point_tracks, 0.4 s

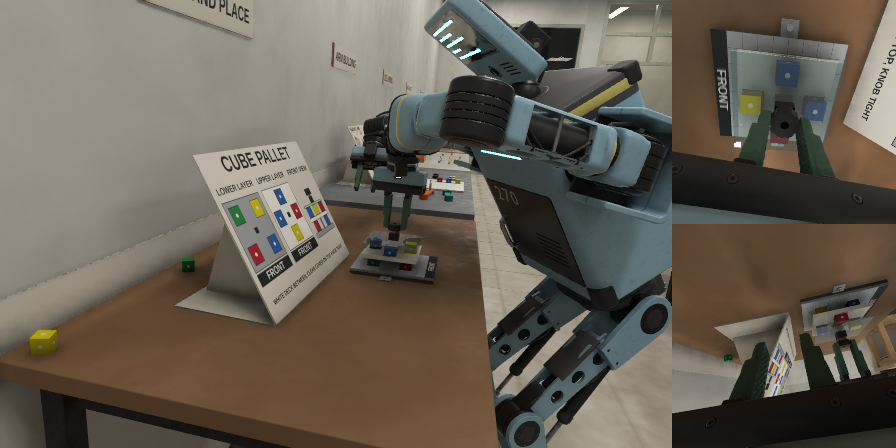R 79 -102 1289, -22 85 -48, 96 11 -24, 34. L 134 -2 1070, -8 97 23, -92 -16 35, 28. Base. Camera 352, 5 -97 -24
0: (372.2, 151.3, 1.347)
1: (354.4, 184.6, 1.296)
2: (373.9, 186.5, 1.283)
10: (400.2, 169.1, 1.042)
11: (384.1, 220.5, 1.078)
12: (404.8, 223.8, 1.062)
base: (0.000, 0.000, 0.000)

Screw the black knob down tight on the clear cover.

10: (399.5, 169.1, 1.042)
11: (392.2, 221.0, 1.080)
12: (396.1, 223.2, 1.062)
